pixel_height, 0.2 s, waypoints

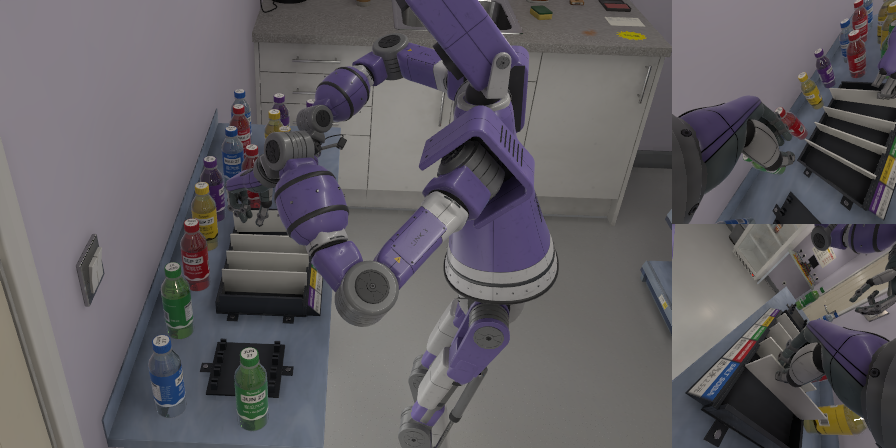R -69 989 1451, -29 95 -13, 4 -12 -99, 0, tips 15 40 125, 23 55 125, 7 54 126, -10 42 56. L -145 838 1203, 0 100 0, 83 0 -56, 17, tips 15 -31 124, 24 -63 125, 7 -63 125, -10 -40 66. Base. Camera 1082, 1 58 82, 100 -3 0

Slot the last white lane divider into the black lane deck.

R296212086501500502500t501514495i499494498m499492496r500500500 L252216244t500500500m500500500r500500500 B500500500
